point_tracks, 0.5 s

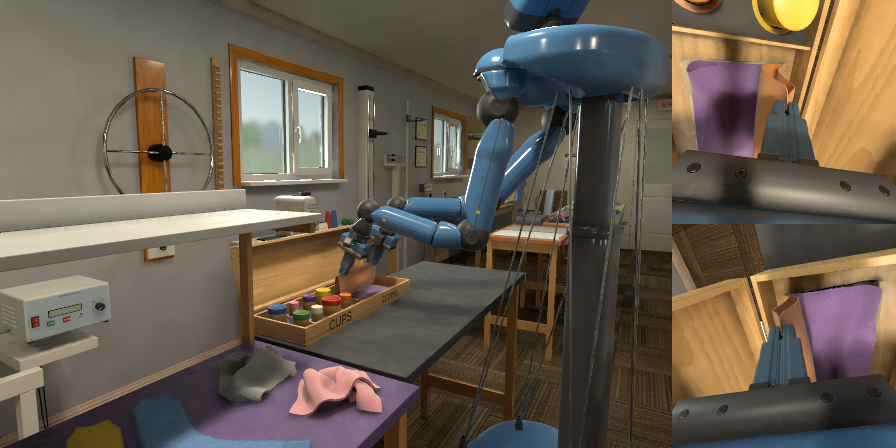R 140 136 1647, -34 88 34, 75 47 -46, 2. L 27 155 1483, -34 87 34, -75 -47 46, 2. Base. Camera 441, -1 -99 -12
0: (385.3, 231.5, 1.606)
1: (370.6, 258.3, 1.652)
2: (375.4, 261.4, 1.642)
10: (356.0, 238.6, 1.443)
11: (340.4, 268.0, 1.489)
12: (345.6, 271.6, 1.478)
base: (0.000, 0.000, 0.000)

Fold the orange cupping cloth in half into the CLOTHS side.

0: (391.7, 237.3, 1.595)
1: (377.0, 264.2, 1.641)
2: (381.3, 267.0, 1.631)
10: (362.4, 245.0, 1.430)
11: (347.1, 274.9, 1.476)
12: (351.8, 278.0, 1.466)
